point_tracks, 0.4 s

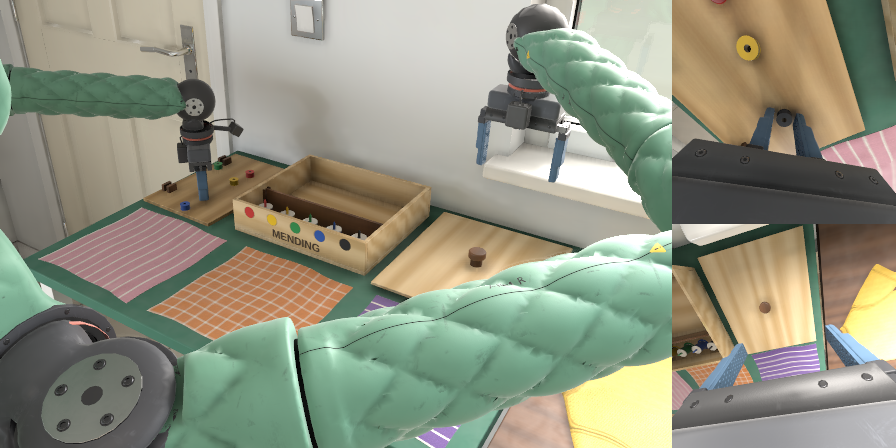R 294 -96 1055, 0 87 50, 84 27 -47, 110. L -293 -73 1435, -1 87 50, 20 49 -85, 28. Base. Camera 671, 0 -87 -50
0: (527.2, 92.3, 0.995)
1: (478.3, 154.8, 1.085)
2: (556.0, 173.2, 1.024)
10: (197.0, 139.6, 1.376)
11: (202.8, 195.0, 1.415)
12: (202.1, 185.3, 1.456)
base: (0.000, 0.000, 0.000)

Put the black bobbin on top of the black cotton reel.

0: (527.4, 92.5, 0.995)
1: (478.5, 155.0, 1.085)
2: (556.1, 173.4, 1.024)
10: (197.0, 139.6, 1.375)
11: (202.6, 193.8, 1.420)
12: (202.1, 186.6, 1.450)
